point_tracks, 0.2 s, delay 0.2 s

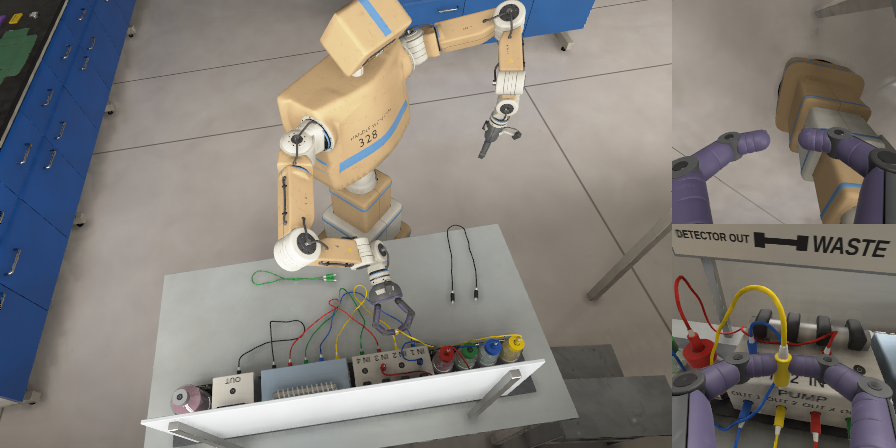R 169 304 1139, 27 93 -25, -96 26 -7, 6, tips 0 -13 128, 0 10 129. L 528 -261 1496, -3 51 86, -43 77 -47, 21, tips 0 19 130, 0 -19 131. Base. Camera 1312, -9 -55 -83
0: (383.6, 291.5, 1.170)
1: (401.2, 332.7, 1.140)
2: (392.2, 335.4, 1.139)
3: (0.000, -0.013, 0.128)
4: (0.000, 0.010, 0.129)
10: (493.6, 126.8, 1.393)
11: (480.1, 154.4, 1.486)
12: (483.2, 146.5, 1.506)
13: (0.000, 0.019, 0.130)
14: (0.000, -0.019, 0.131)
base: (0.000, 0.000, 0.000)

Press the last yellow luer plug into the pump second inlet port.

0: (392.4, 314.6, 1.172)
1: (404.9, 357.9, 1.119)
2: (397.5, 359.1, 1.119)
3: (0.000, 0.004, 0.116)
4: (0.000, -0.017, 0.108)
10: (493.7, 126.8, 1.393)
11: (480.1, 154.4, 1.486)
12: (483.2, 146.5, 1.506)
13: (0.000, 0.020, 0.130)
